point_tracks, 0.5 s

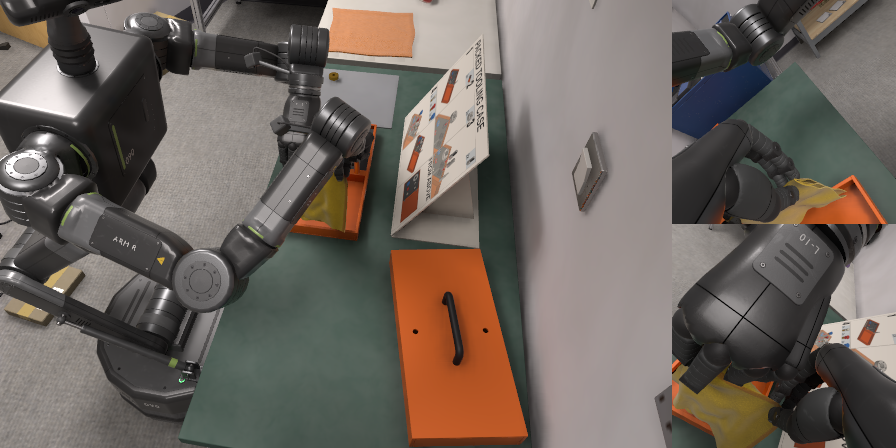R 10 -101 968, -1 64 77, 17 -75 63, 0, tips 16 39 125, 23 54 125, 5 50 126, -10 43 56, -22 41 51. L -82 -116 979, 0 64 76, 17 -75 64, 0, tips 14 -37 125, 23 -53 125, 7 -51 126, -10 -43 56, -22 -42 51. Base. Camera 862, 0 -64 -77
0: (340.9, 121.6, 0.876)
1: (339.2, 174.4, 0.962)
2: (340.9, 167.3, 0.974)
3: (0.016, 0.039, 0.125)
4: (0.023, 0.054, 0.125)
5: (0.005, 0.050, 0.126)
6: (-0.010, 0.043, 0.056)
7: (-0.022, 0.041, 0.051)
10: (289.0, 114.2, 0.887)
11: (294.5, 160.3, 0.985)
12: (292.2, 167.2, 0.972)
13: (0.014, -0.037, 0.125)
14: (0.023, -0.053, 0.125)
15: (0.007, -0.051, 0.126)
16: (-0.010, -0.043, 0.056)
17: (-0.022, -0.042, 0.051)
base: (0.000, 0.000, 0.000)

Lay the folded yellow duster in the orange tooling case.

0: (348.3, 86.1, 0.959)
1: (346.1, 137.8, 1.044)
2: (347.6, 131.7, 1.057)
3: (0.017, 0.058, 0.117)
4: (0.022, 0.047, 0.122)
5: (0.006, 0.040, 0.121)
7: (-0.021, 0.041, 0.051)
10: (299.9, 80.4, 0.969)
11: (303.8, 126.2, 1.067)
12: (301.9, 132.1, 1.054)
13: (0.017, -0.057, 0.117)
14: (0.022, -0.044, 0.122)
15: (0.006, -0.042, 0.121)
16: (-0.010, -0.043, 0.055)
